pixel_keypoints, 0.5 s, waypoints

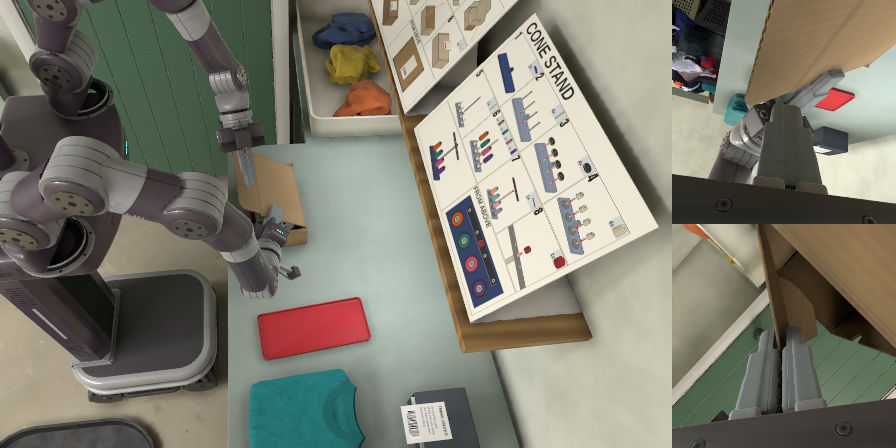R -147 -25 1154, 4 -65 76, -62 58 53, 7. L -195 -100 1096, 16 94 30, 93 -24 27, 0. Base. Camera 1075, 7 -55 -83

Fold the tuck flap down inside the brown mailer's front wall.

R430534500440479502436487499 L404365490420443492408445490 B500500500
